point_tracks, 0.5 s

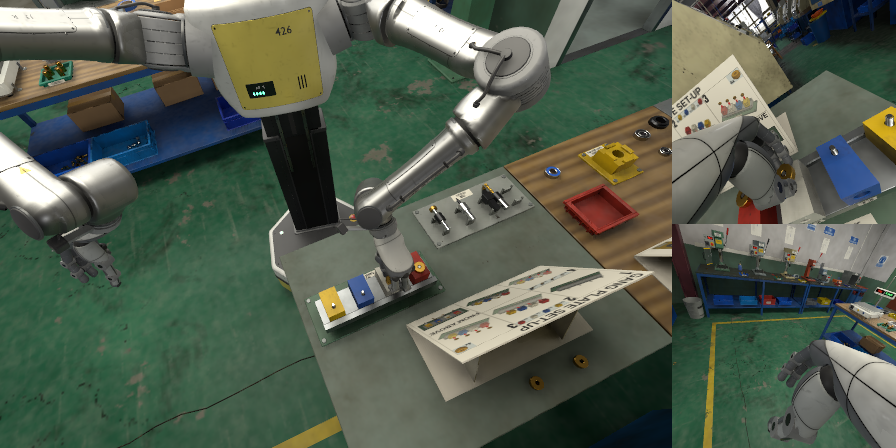R -454 102 630, 2 82 58, -94 -18 30, 51, tips 13 17 134, 26 84 135, 7 84 136, -11 43 71. L 136 139 826, 9 54 84, -49 -71 51, 19, tips 16 -33 134, 25 -68 135, 5 -70 135, -11 -47 60. Base. Camera 880, -9 -54 -84
0: (67.9, 225.7, 0.561)
1: (112.3, 280.7, 0.620)
2: (85.7, 272.1, 0.641)
3: (0.013, 0.017, 0.134)
4: (0.026, 0.084, 0.135)
5: (0.007, 0.084, 0.136)
6: (-0.011, 0.043, 0.071)
10: (391.8, 256.3, 0.726)
11: (384.7, 272.0, 0.836)
12: (393.5, 284.3, 0.816)
13: (0.016, -0.033, 0.134)
14: (0.025, -0.068, 0.135)
15: (0.005, -0.070, 0.135)
16: (-0.011, -0.047, 0.060)
base: (0.000, 0.000, 0.000)

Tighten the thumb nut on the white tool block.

0: (68.3, 225.6, 0.561)
1: (112.5, 280.6, 0.620)
2: (85.9, 272.1, 0.640)
3: (0.013, 0.018, 0.134)
4: (0.026, 0.085, 0.135)
6: (-0.011, 0.044, 0.071)
10: (393.3, 255.6, 0.726)
11: (388.5, 273.5, 0.832)
12: (392.5, 281.5, 0.820)
13: (0.016, -0.065, 0.121)
14: (0.023, -0.053, 0.129)
15: (0.006, -0.054, 0.128)
